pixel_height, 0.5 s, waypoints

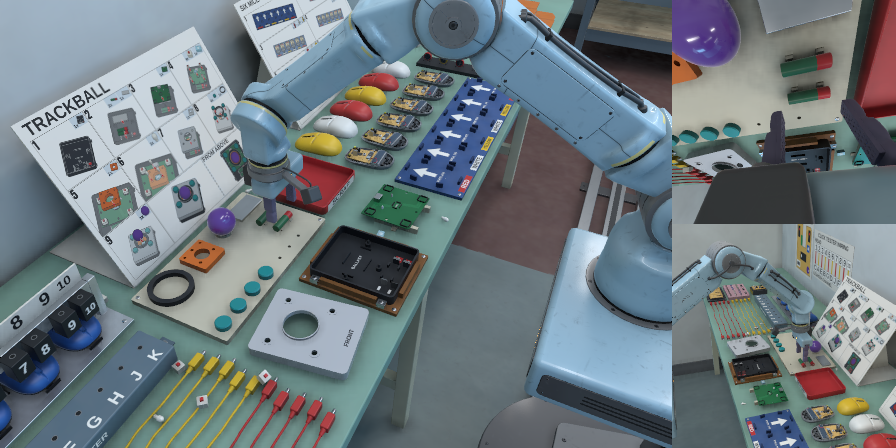R -109 623 762, 0 100 0, 44 0 90, 57. Camera 680, 0 65 76, 100 0 0

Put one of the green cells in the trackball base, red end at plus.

R274222032501500501500
